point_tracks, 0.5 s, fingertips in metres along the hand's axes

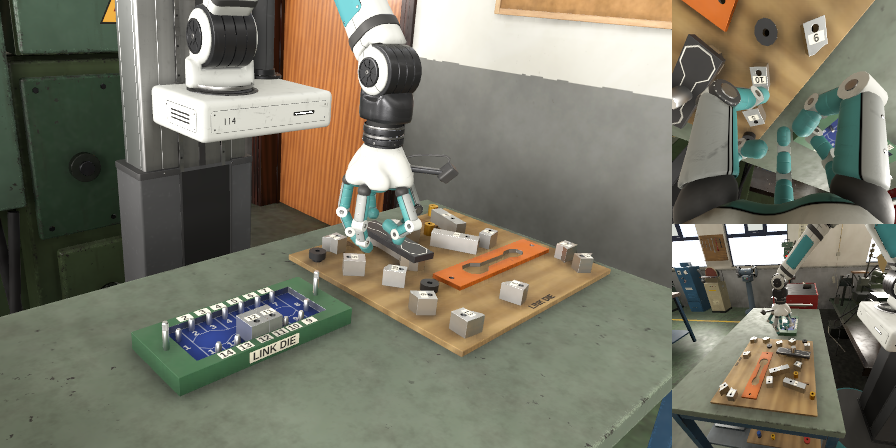R 58 23 932, -6 93 36, -92 9 -39, 39, tips 0 -41 146, 26 -8 108, 12 17 147, -12 16 147, -25 -9 108. Base. Camera 457, 6 -93 -36
0: (380.0, 162.2, 0.889)
1: (389.9, 236.0, 0.943)
2: (355.7, 239.8, 0.921)
3 thumb: (0.000, -0.041, 0.146)
4 index: (0.026, -0.008, 0.108)
5 middle: (0.012, 0.017, 0.147)
6 ring: (-0.012, 0.016, 0.147)
7 little: (-0.025, -0.009, 0.108)
base: (0.000, 0.000, 0.000)

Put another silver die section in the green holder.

0: (436.2, 151.5, 0.967)
1: (427.8, 215.7, 1.038)
2: (427.5, 228.1, 0.984)
4 index: (0.026, -0.008, 0.109)
5 middle: (0.012, 0.017, 0.146)
